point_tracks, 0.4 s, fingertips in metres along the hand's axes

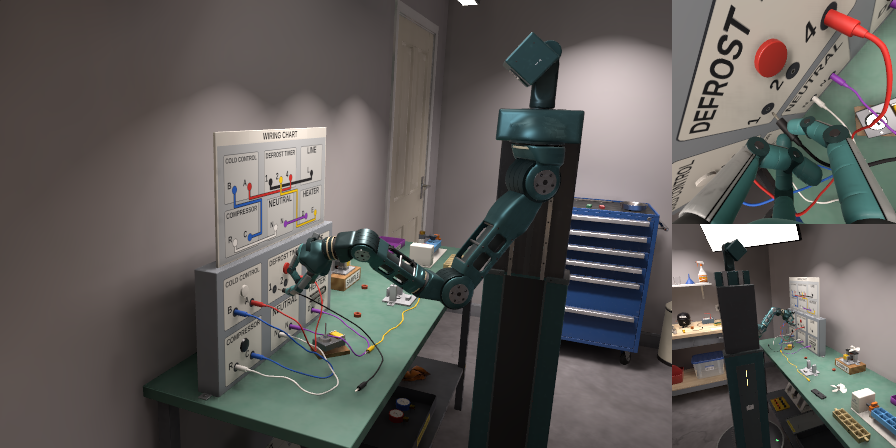R -121 167 1361, -61 70 37, 72 68 -12, 19, tips 0 29 106, 12 7 151, -9 5 149. Base. Camera 1504, 3 -98 -21
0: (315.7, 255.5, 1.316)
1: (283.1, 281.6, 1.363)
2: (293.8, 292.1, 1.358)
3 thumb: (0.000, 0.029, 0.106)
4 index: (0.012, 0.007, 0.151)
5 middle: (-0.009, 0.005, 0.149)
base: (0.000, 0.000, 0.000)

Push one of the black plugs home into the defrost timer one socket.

0: (311.8, 256.0, 1.320)
1: (281.5, 284.1, 1.365)
2: (288.2, 290.6, 1.363)
4 index: (-0.003, -0.001, 0.142)
5 middle: (0.003, 0.000, 0.142)
